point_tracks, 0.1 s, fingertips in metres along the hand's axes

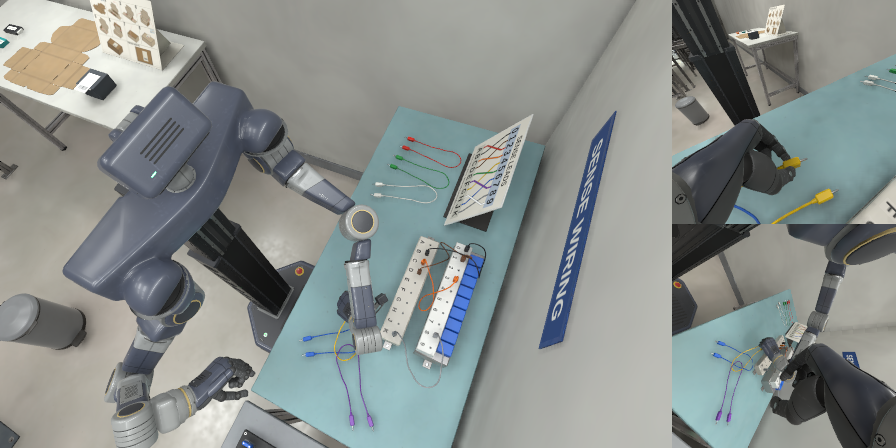R -203 359 831, 64 47 61, 27 -88 39, 14, tips 15 26 124, 15 68 125, 6 43 74, -10 40 66, -22 39 59. L 78 236 1170, 39 4 92, 79 50 -36, 1, tips 16 -35 124, 16 -58 126, 6 -44 63, -10 -41 57, -22 -41 51. Base. Camera 1222, -12 -43 -89
0: (199.3, 369.9, 0.758)
1: (242.5, 389.8, 0.824)
2: (248.1, 373.9, 0.837)
3 thumb: (0.015, 0.026, 0.124)
4 index: (0.015, 0.068, 0.125)
5 middle: (0.006, 0.043, 0.074)
6 ring: (-0.010, 0.040, 0.066)
7 little: (-0.022, 0.039, 0.059)
10: (345.9, 303.1, 1.060)
11: (362.2, 299.0, 1.166)
12: (356.9, 295.3, 1.174)
13 thumb: (0.016, -0.035, 0.124)
14 index: (0.016, -0.058, 0.126)
15 middle: (0.006, -0.044, 0.063)
16 ring: (-0.010, -0.041, 0.057)
17 little: (-0.022, -0.041, 0.051)
base: (0.000, 0.000, 0.000)

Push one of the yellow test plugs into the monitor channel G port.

0: (199.3, 369.9, 0.758)
1: (242.5, 389.8, 0.824)
2: (248.0, 374.0, 0.837)
7 little: (-0.021, 0.039, 0.059)
10: (344.4, 301.5, 1.008)
11: (360.2, 299.0, 1.116)
12: (354.7, 295.4, 1.123)
13 thumb: (0.019, -0.048, 0.120)
14 index: (0.018, -0.046, 0.121)
16 ring: (-0.010, -0.042, 0.056)
17 little: (-0.022, -0.042, 0.051)
